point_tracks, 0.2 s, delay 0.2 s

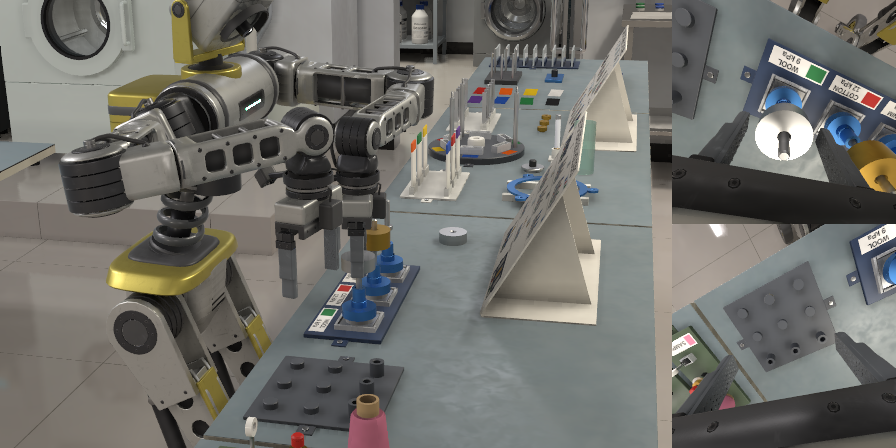R -35 72 1543, 2 95 32, 48 -29 83, 110. L 37 60 1770, 2 94 33, 7 -33 94, 76. Base. Camera 1567, -2 -95 -32
0: (307.8, 193.1, 1.505)
1: (287.1, 289.3, 1.489)
2: (332.4, 259.0, 1.597)
10: (357.0, 189.5, 1.730)
11: (359.4, 249.4, 1.815)
12: (356.2, 270.6, 1.724)
base: (0.000, 0.000, 0.000)

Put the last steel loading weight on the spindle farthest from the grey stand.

0: (307.8, 193.0, 1.505)
1: (287.1, 289.2, 1.489)
2: (332.4, 258.8, 1.597)
10: (357.0, 177.5, 1.725)
11: (359.5, 238.2, 1.809)
12: (356.4, 258.8, 1.719)
